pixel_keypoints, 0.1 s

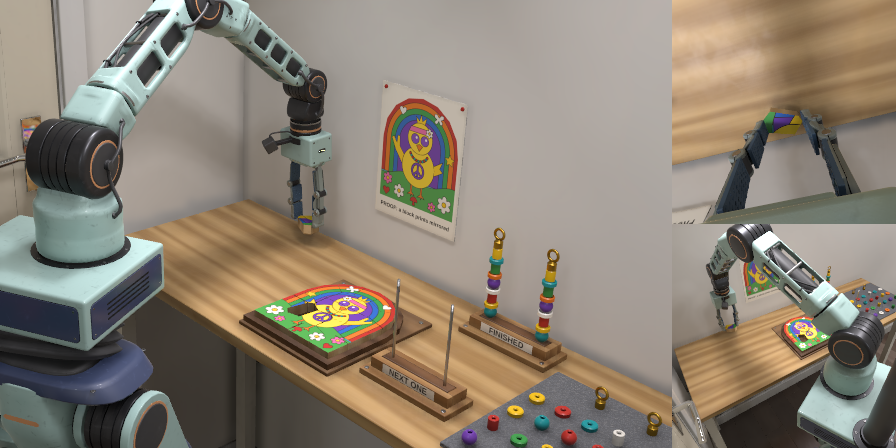R -60 -24 2027, 0 90 43, -69 -31 66, 53. Base. Camera 848, 4 -92 -39

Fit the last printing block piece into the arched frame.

R470395477479486476462469478 B500500500
